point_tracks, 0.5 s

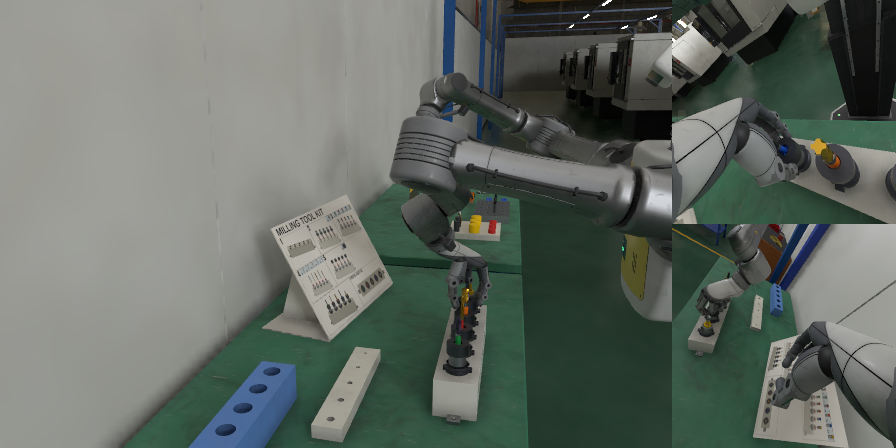R 220 -134 1564, 2 97 25, -65 20 -73, 8, tips 17 34 123, 18 68 124, 7 47 80, -11 43 71. L 288 168 1297, 2 97 24, -91 12 -41, 38, tips 14 -23 134, 26 -77 135, 7 -77 135, -11 -43 72. Base. Camera 627, -2 -97 -25
0: (418.9, 127.0, 1.534)
1: (421.0, 171.9, 1.574)
2: (415.3, 173.4, 1.554)
3: (0.017, 0.034, 0.123)
4: (0.018, 0.068, 0.124)
5: (0.007, 0.047, 0.080)
6: (-0.011, 0.043, 0.071)
10: (468.1, 247.3, 1.268)
11: (455.3, 301.9, 1.285)
12: (476.7, 297.4, 1.309)
13: (0.014, -0.023, 0.134)
14: (0.026, -0.077, 0.135)
15: (0.007, -0.077, 0.135)
16: (-0.011, -0.043, 0.072)
base: (0.000, 0.000, 0.000)

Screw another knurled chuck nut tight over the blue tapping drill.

0: (418.1, 127.5, 1.536)
1: (420.4, 172.3, 1.576)
2: (414.6, 173.8, 1.556)
3: (0.017, 0.033, 0.123)
10: (468.2, 247.6, 1.268)
11: (457.9, 297.9, 1.310)
12: (473.9, 301.7, 1.287)
13: (0.017, -0.053, 0.125)
14: (0.024, -0.061, 0.131)
15: (0.007, -0.062, 0.130)
16: (-0.011, -0.043, 0.067)
